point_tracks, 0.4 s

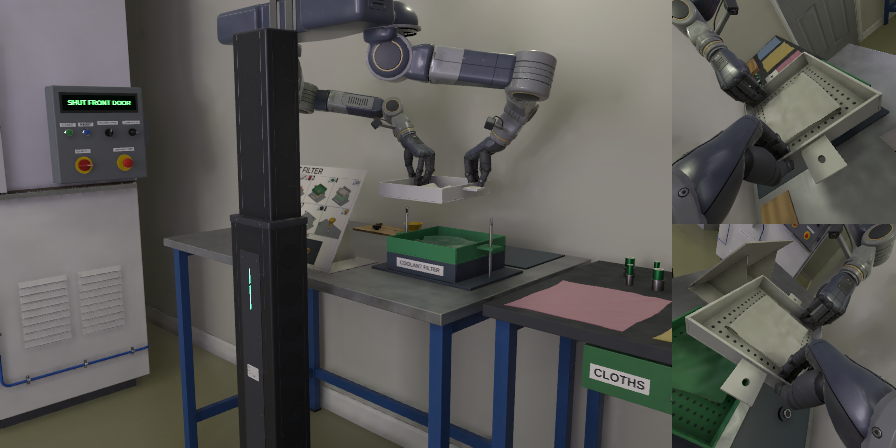R 386 -104 1686, 1 99 17, -70 -11 71, 0, tips 15 40 123, 20 53 124, 4 53 125, -13 52 121, -28 52 109. L 240 -128 1838, 0 99 17, -66 -12 74, 0, tips 15 -38 124, 21 -51 126, 3 -51 126, -13 -51 121, -28 -49 109. Base. Camera 1270, -1 -99 -17
0: (477.9, 140.4, 1.666)
1: (479.6, 185.0, 1.679)
2: (473.3, 184.5, 1.693)
3: (0.015, 0.040, 0.123)
4: (0.020, 0.053, 0.124)
5: (0.004, 0.053, 0.125)
6: (-0.013, 0.052, 0.121)
7: (-0.028, 0.052, 0.109)
10: (416.4, 139.2, 1.818)
11: (413.1, 179.6, 1.846)
12: (418.2, 180.1, 1.831)
13: (0.015, -0.038, 0.124)
14: (0.021, -0.051, 0.126)
15: (0.003, -0.051, 0.126)
16: (-0.013, -0.051, 0.121)
17: (-0.028, -0.049, 0.109)
base: (0.000, 0.000, 0.000)

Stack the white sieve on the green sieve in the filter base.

0: (490.3, 141.0, 1.618)
1: (492.0, 187.0, 1.629)
2: (485.3, 186.5, 1.643)
3: (0.021, 0.080, 0.099)
4: (0.020, 0.034, 0.115)
5: (0.005, 0.044, 0.120)
6: (-0.012, 0.045, 0.118)
7: (-0.027, 0.048, 0.108)
10: (426.0, 140.0, 1.771)
11: (422.0, 181.6, 1.797)
12: (427.4, 182.0, 1.782)
13: (0.020, -0.079, 0.099)
14: (0.019, -0.028, 0.114)
15: (0.004, -0.041, 0.120)
16: (-0.012, -0.046, 0.119)
17: (-0.026, -0.045, 0.107)
